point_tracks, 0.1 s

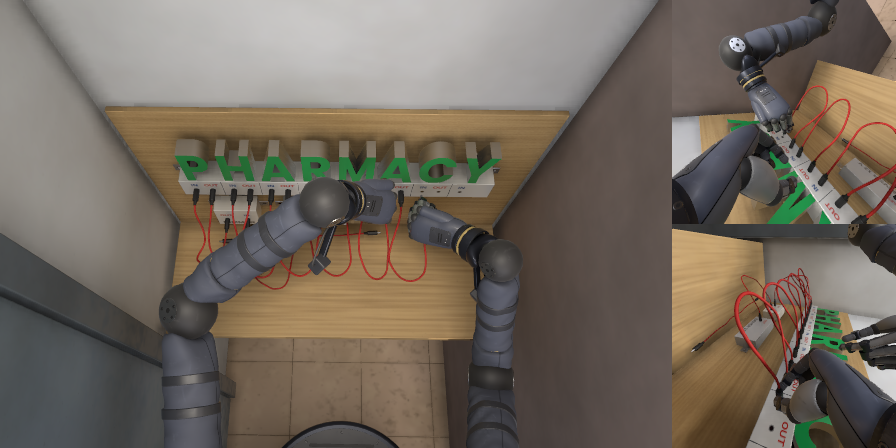R 176 -30 1081, -1 -55 84, -100 1 0, 0, tips 13 36 124, 16 59 126, 7 45 63, -10 43 56, -22 42 51. L 51 -42 979, -15 -23 96, -96 -19 -20, 10, tips 15 -29 124, 15 -65 125, 7 -44 74, -10 -40 66, -21 -39 60. Base. Camera 1287, 0 -39 -92
0: (431.0, 242.5, 0.981)
1: (426.5, 208.4, 1.081)
2: (416.5, 208.6, 1.081)
3: (0.013, 0.036, 0.124)
4: (0.016, 0.059, 0.126)
5: (0.007, 0.045, 0.063)
6: (-0.010, 0.043, 0.056)
7: (-0.022, 0.042, 0.051)
10: (377.3, 214.4, 0.864)
11: (354.7, 198.8, 0.976)
12: (370.3, 202.1, 0.982)
13: (0.015, -0.029, 0.124)
14: (0.015, -0.065, 0.125)
15: (0.007, -0.044, 0.074)
16: (-0.010, -0.040, 0.066)
17: (-0.021, -0.039, 0.060)
base: (0.000, 0.000, 0.000)

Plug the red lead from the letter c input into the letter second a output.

0: (431.4, 239.9, 0.980)
1: (426.6, 207.0, 1.082)
2: (416.8, 207.1, 1.082)
3: (0.015, 0.047, 0.121)
4: (0.017, 0.048, 0.123)
6: (-0.010, 0.043, 0.055)
10: (377.2, 214.4, 0.864)
11: (354.7, 198.8, 0.976)
12: (370.2, 202.1, 0.982)
13: (0.015, -0.028, 0.124)
15: (0.006, -0.044, 0.073)
